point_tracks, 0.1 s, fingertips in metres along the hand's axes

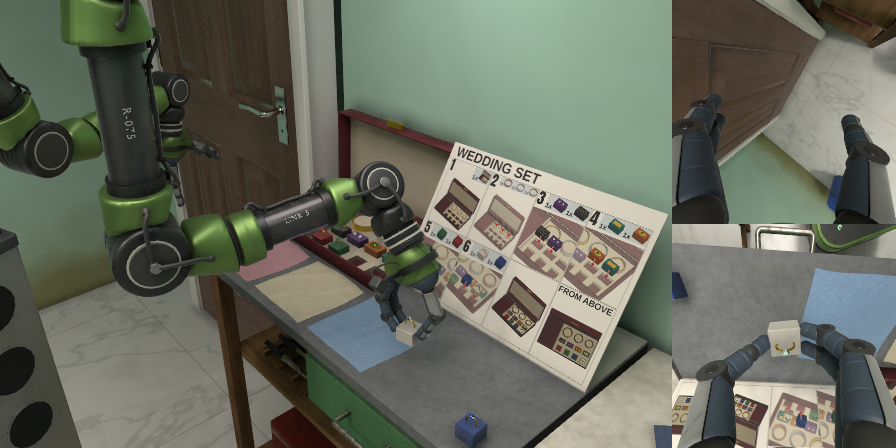R 121 165 1016, 4 88 47, -73 -29 61, 29, tips 0 -22 145, 12 24 146, -12 24 146. L -340 -115 1524, 27 57 78, -43 79 -43, 126, tips 0 75 145, 12 -74 147, -12 -74 147. Camera 1514, -4 -88 -47
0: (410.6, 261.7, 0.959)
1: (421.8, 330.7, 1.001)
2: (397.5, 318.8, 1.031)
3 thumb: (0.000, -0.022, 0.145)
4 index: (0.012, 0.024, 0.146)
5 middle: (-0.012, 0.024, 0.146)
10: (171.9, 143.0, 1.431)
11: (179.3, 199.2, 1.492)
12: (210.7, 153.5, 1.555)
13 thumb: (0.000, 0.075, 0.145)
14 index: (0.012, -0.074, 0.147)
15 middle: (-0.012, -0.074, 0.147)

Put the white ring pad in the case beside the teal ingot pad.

0: (401.7, 243.2, 1.007)
1: (408.3, 308.3, 1.053)
2: (392.7, 300.4, 1.074)
3 thumb: (0.000, -0.012, 0.141)
4 index: (0.012, 0.014, 0.144)
5 middle: (-0.012, 0.016, 0.144)
10: (171.8, 143.0, 1.431)
11: (179.2, 199.3, 1.492)
12: (210.6, 153.5, 1.555)
